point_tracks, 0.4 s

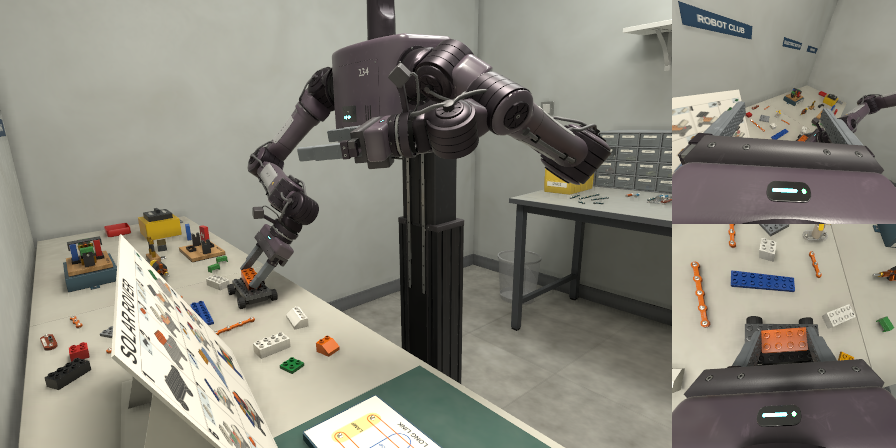R -211 126 1048, -61 79 9, -47 -45 76, 62. L -23 -130 691, -91 2 40, 36 -40 84, 110. Base. Camera 1233, -6 -97 -25
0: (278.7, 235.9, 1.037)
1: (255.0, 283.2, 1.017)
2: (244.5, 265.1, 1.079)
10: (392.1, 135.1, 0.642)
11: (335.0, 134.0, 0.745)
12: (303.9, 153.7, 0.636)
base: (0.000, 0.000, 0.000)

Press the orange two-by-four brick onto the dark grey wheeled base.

0: (276.4, 235.6, 1.053)
1: (253.7, 281.9, 1.025)
2: (244.8, 269.2, 1.084)
10: (392.1, 135.0, 0.642)
11: (335.1, 134.0, 0.745)
12: (303.9, 153.6, 0.636)
